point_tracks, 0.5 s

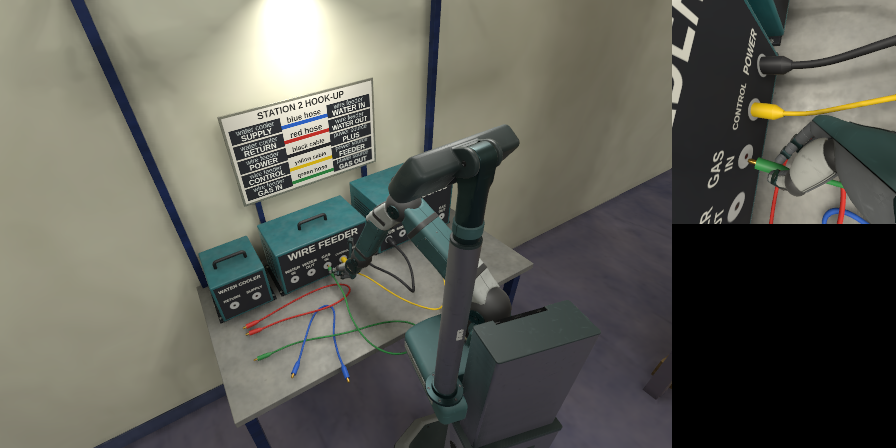R -9 202 1495, -81 21 55, 58 46 67, 3, tips 16 33 124, 17 57 125, 7 45 63. Base. Camera 1977, -10 -80 -59
0: (357.5, 268.1, 1.429)
1: (331.3, 271.2, 1.487)
2: (334.6, 273.3, 1.503)
3: (0.016, 0.033, 0.124)
4: (0.017, 0.057, 0.125)
5: (0.007, 0.045, 0.063)
base: (0.000, 0.000, 0.000)

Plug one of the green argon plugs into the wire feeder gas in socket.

0: (355.9, 266.5, 1.438)
1: (330.2, 269.8, 1.497)
2: (333.0, 271.6, 1.510)
3: (0.020, 0.048, 0.119)
4: (0.019, 0.044, 0.120)
